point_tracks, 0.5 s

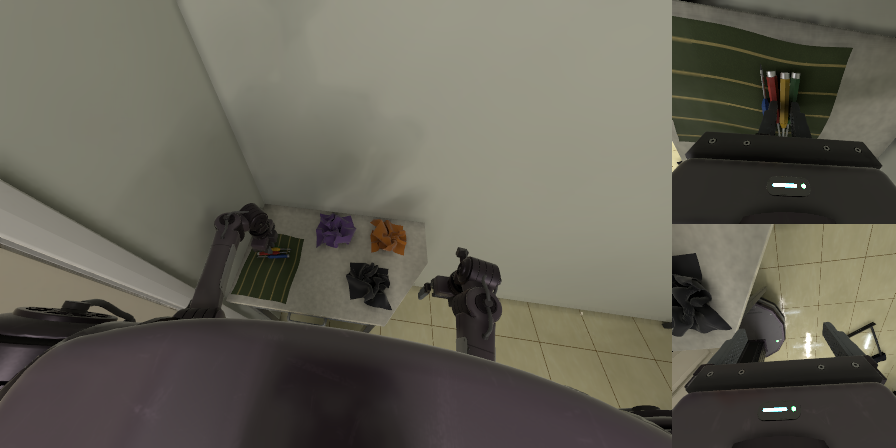R 319 226 679, 0 54 84, 99 13 -8, 110. L -251 91 857, 0 54 84, 10 -84 54, 18. Base. Head 9 57. Camera 1598, 0 -54 -84
0: (458.7, 285.4, 0.578)
1: (418.4, 294.2, 0.684)
2: (462.5, 300.9, 0.673)
10: (260.6, 230.7, 0.756)
11: (270.7, 242.4, 0.867)
12: (268.1, 251.3, 0.847)
base: (0.000, 0.000, 0.000)
head: (0.152, 0.998)

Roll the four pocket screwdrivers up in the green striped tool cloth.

0: (458.7, 285.4, 0.578)
1: (418.4, 294.2, 0.684)
2: (462.4, 300.9, 0.673)
10: (261.6, 229.0, 0.747)
11: (271.7, 241.0, 0.859)
12: (269.2, 249.9, 0.838)
